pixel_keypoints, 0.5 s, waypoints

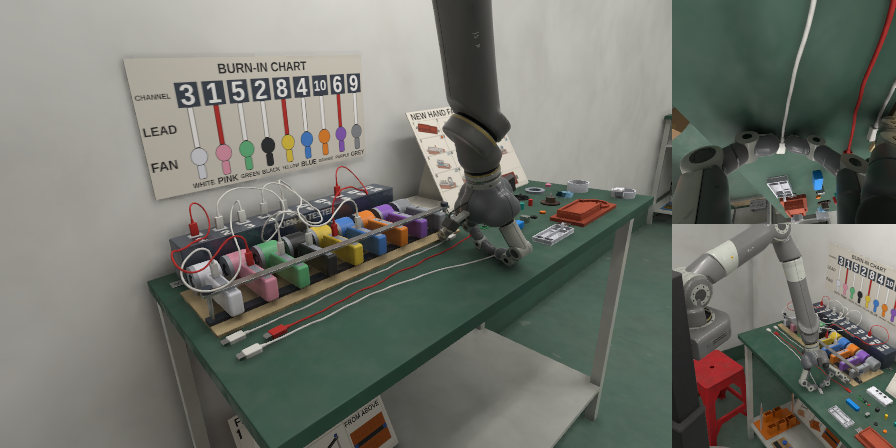R 320 61 779, 33 78 53, -44 -36 82, 6, tips 0 -18 156, 30 121 160, 0 11 160, -30 120 161. Base. Camera 341, -7 -94 -33

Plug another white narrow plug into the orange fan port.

R650466498660542501653536495t500503500i500487510m500494498r500485510
